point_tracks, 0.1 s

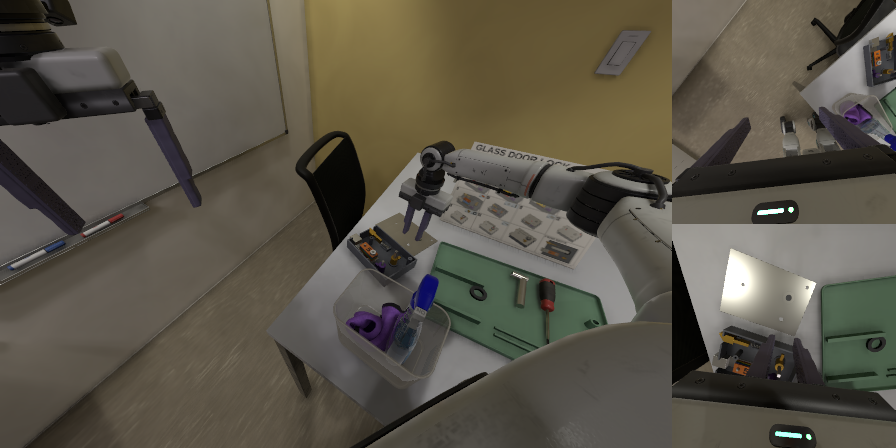R 242 28 712, 0 73 68, 70 48 -52, 34. L -265 -21 299, 0 73 68, 92 -27 29, 128. Base. Head -23 43. Camera 595, 0 -73 -68
0: (421.4, 201.5, 0.630)
1: (404.2, 227.5, 0.726)
2: (419.1, 236.1, 0.698)
10: (60.1, 110.3, 0.217)
11: (196.4, 194.3, 0.320)
12: (65.1, 221.9, 0.278)
base: (0.000, 0.000, 0.000)
head: (-0.401, 0.750)

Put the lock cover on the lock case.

0: (429.3, 197.3, 0.669)
1: (411.4, 223.0, 0.762)
2: (426.9, 229.8, 0.739)
10: (60.0, 110.4, 0.217)
11: (196.3, 194.3, 0.320)
12: (65.0, 222.0, 0.278)
